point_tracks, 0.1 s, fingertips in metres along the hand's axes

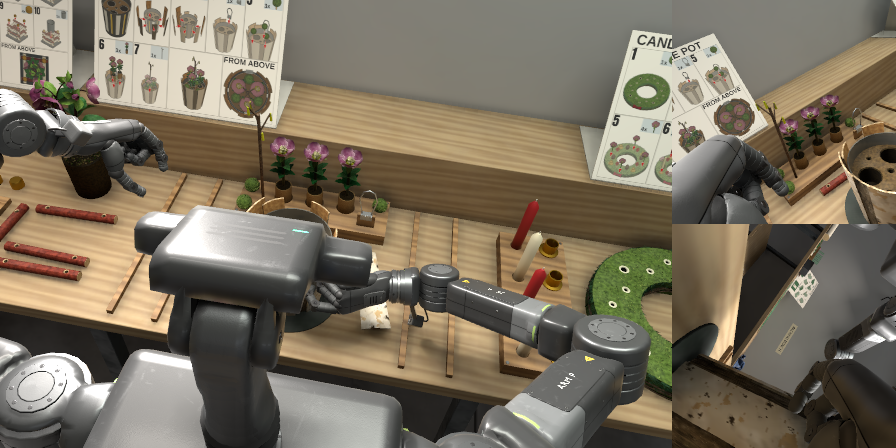R -34 96 1036, -77 -43 47, -64 54 -55, 29, tips 16 17 108, 16 76 108, 7 45 62, -10 43 56, -22 42 51. L -298 -76 896, 33 66 67, -45 74 -50, 26, tips 15 -18 124, 15 -75 125, 7 -44 74, -10 -40 66, -22 -39 59. Base. Camera 1796, 6 -68 -73
0: (368.4, 307.3, 0.979)
1: (325.5, 267.0, 1.049)
2: (308.1, 282.6, 1.023)
3 thumb: (0.016, 0.017, 0.108)
4 index: (0.016, 0.076, 0.108)
5 middle: (0.007, 0.045, 0.062)
6 ring: (-0.010, 0.043, 0.056)
7 little: (-0.022, 0.042, 0.051)
10: (104.0, 116.3, 0.815)
11: (140.6, 185.5, 0.884)
12: (158.4, 165.6, 0.907)
13 thumb: (0.015, -0.018, 0.124)
14 index: (0.015, -0.075, 0.125)
15 middle: (0.007, -0.044, 0.074)
16 ring: (-0.010, -0.040, 0.066)
17 little: (-0.022, -0.039, 0.059)
base: (0.000, 0.000, 0.000)

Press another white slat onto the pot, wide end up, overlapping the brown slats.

0: (368.5, 306.1, 0.976)
1: (325.2, 265.9, 1.046)
2: (308.3, 281.1, 1.020)
3 thumb: (0.016, 0.018, 0.107)
4 index: (0.016, 0.075, 0.107)
6 ring: (-0.011, 0.042, 0.057)
10: (104.0, 116.3, 0.815)
11: (140.5, 185.6, 0.884)
12: (158.5, 165.5, 0.907)
14 index: (0.016, -0.074, 0.125)
15 middle: (0.007, -0.044, 0.073)
17 little: (-0.022, -0.039, 0.060)
